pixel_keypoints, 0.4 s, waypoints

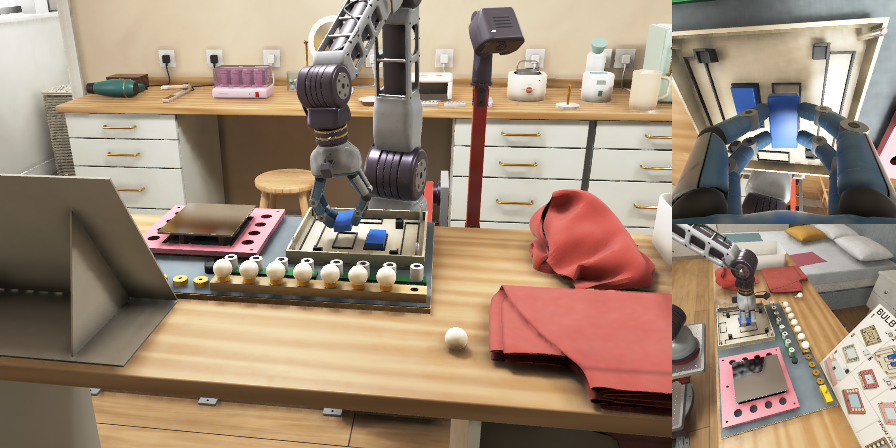R 16 -15 1232, 15 90 40, -98 7 20, 29, tips 18 -22 146, 18 22 146, -18 22 146, -18 -22 145. Base. Camera 1314, -2 -93 -37

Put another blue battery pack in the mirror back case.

R498403501517490502499491500t500513496i500482494m500483494r500516495 B500500500
